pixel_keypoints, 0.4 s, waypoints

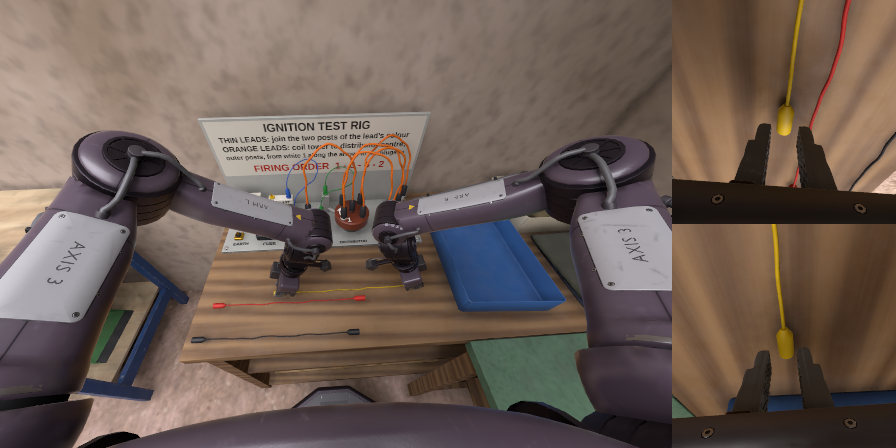R 232 169 665, 42 58 70, -7 -75 66, 22. L -164 186 649, -42 63 66, 8 74 -66, 22. Base. Head -3 48. Camera 646, 0 -67 -75

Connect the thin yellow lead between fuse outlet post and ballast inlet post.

R566561531577597528572579526 L456570530444610527445589526 B500500500
